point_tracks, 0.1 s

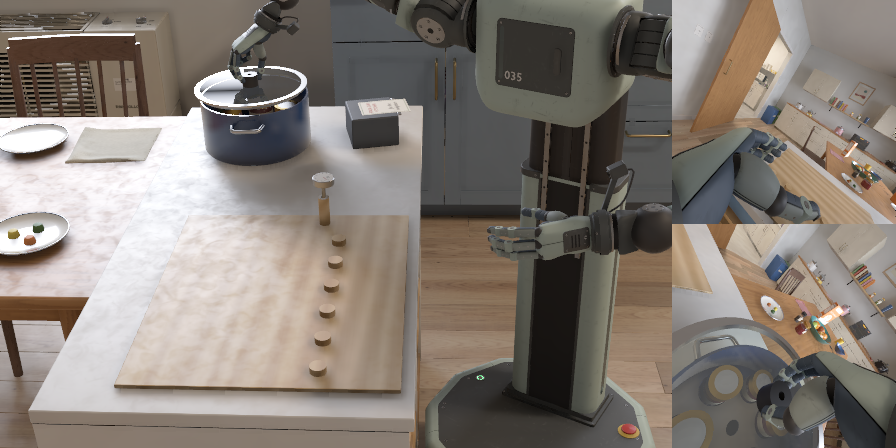R -196 -334 2253, 5 87 49, -97 16 -20, 25, tips 12 19 104, 20 56 105, 5 58 105, -8 36 47. L 261 -2 1477, -70 -19 69, 70 -38 61, 71, tips 13 2 104, 17 -81 106, 3 -81 106, -11 -82 102. Base. Camera 1792, -5 -87 -49
0: (243.9, 24.3, 2.194)
1: (258.6, 74.3, 2.258)
2: (238.9, 76.9, 2.249)
3: (0.012, 0.019, 0.104)
4: (0.020, 0.056, 0.105)
5: (0.005, 0.058, 0.105)
6: (-0.008, 0.036, 0.047)
10: (581.2, 238.1, 1.395)
11: (528.5, 210.7, 1.505)
12: (492.5, 233.7, 1.450)
13: (0.013, 0.002, 0.104)
14: (0.017, -0.081, 0.106)
15: (0.003, -0.081, 0.106)
16: (-0.011, -0.082, 0.102)
base: (0.000, 0.000, 0.000)

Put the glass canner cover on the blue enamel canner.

0: (245.1, 21.8, 2.219)
1: (256.3, 71.5, 2.282)
2: (243.2, 73.3, 2.276)
3: (0.016, 0.056, 0.087)
4: (0.017, 0.036, 0.097)
5: (0.004, 0.038, 0.096)
10: (581.5, 238.4, 1.395)
11: (528.7, 210.9, 1.505)
12: (492.7, 233.9, 1.450)
13: (0.013, 0.003, 0.104)
15: (0.003, -0.082, 0.105)
